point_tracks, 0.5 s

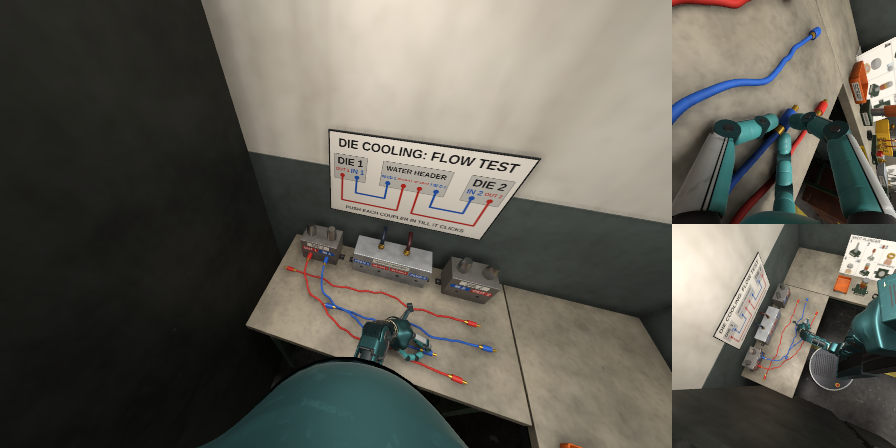R 288 417 749, 77 58 26, 2 39 -92, 17, tips 0 -17 152, 14 8 153, -15 9 153. Base. Camera 852, 0 -68 -73
0: (395.9, 331.4, 0.718)
1: (419.0, 342.8, 0.766)
2: (423.1, 352.8, 0.732)
3: (0.000, -0.017, 0.152)
4: (0.014, 0.008, 0.153)
5: (-0.015, 0.009, 0.153)
base: (0.000, 0.000, 0.000)

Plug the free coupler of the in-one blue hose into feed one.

0: (396.0, 331.9, 0.720)
1: (420.0, 345.3, 0.761)
2: (422.2, 350.7, 0.742)
3: (0.000, -0.008, 0.149)
4: (0.002, 0.001, 0.147)
5: (-0.004, 0.002, 0.147)
